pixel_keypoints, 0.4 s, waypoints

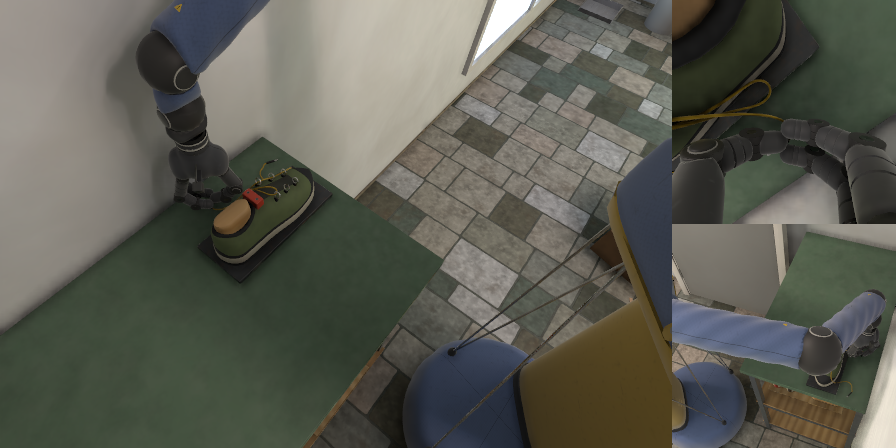R -273 -51 919, -5 54 84, -99 8 -11, 0, tips 0 -8 158, 15 6 159, -15 7 160. Base. Camera 792, 5 -54 -84

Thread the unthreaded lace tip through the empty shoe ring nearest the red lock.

R377412539391463535382463535t500502498i500498499m500498499 B500500500
